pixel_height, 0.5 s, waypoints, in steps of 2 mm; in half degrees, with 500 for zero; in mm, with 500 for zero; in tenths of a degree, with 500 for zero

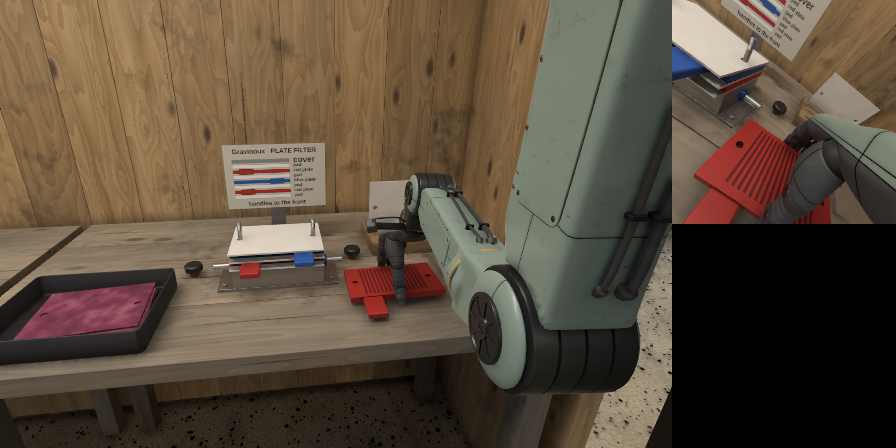R 122 412 714, -1 100 1, -12 -1 99, 115, tips 19 -12 148, 27 123 150, 5 122 150, -16 122 145. Base. Camera 1261, 0 37 93, 100 0 0

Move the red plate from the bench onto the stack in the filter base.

R373233477500500500485t500543504i500477504m500487500r501495501 B500500500
